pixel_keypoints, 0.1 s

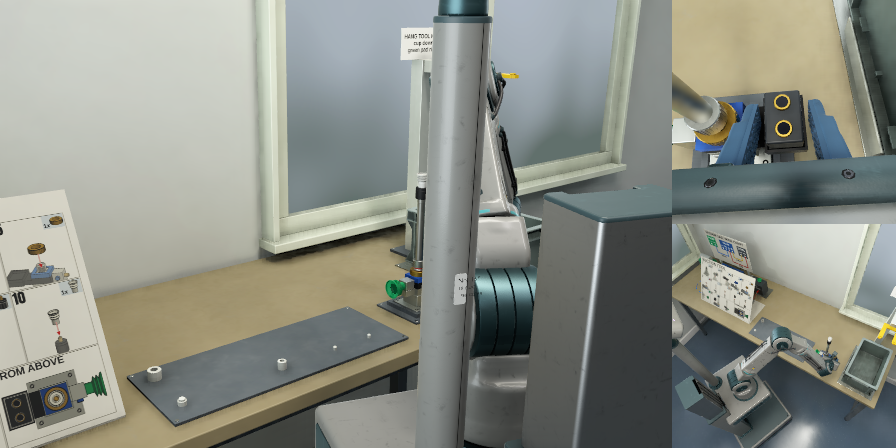R 223 89 1532, -45 48 75, 79 -17 59, 40. Base. Camera 610, 1 -96 -29

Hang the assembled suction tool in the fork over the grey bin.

R633519498 B500500500
